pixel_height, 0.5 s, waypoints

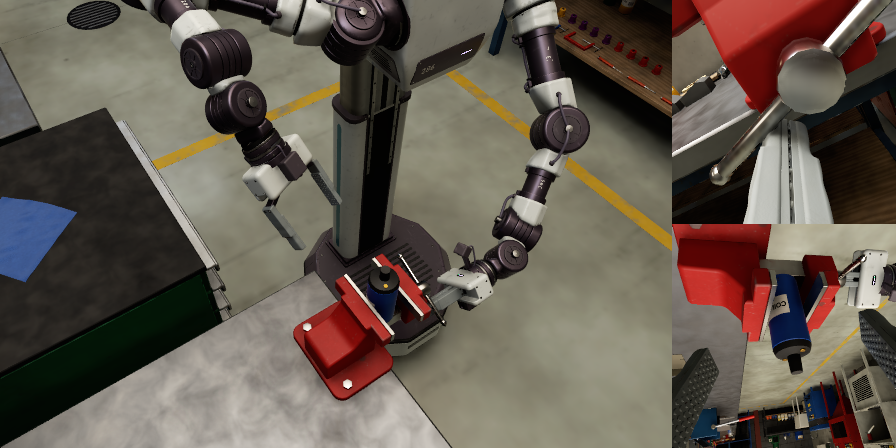R -28 717 556, 52 79 -32, 53 0 85, 102. L 172 934 496, -83 1 -56, -39 70 59, 0. Camera 950, 1 79 61, 100 -1 0

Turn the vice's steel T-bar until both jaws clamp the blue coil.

R316219234500500500500 L417282096500498500500
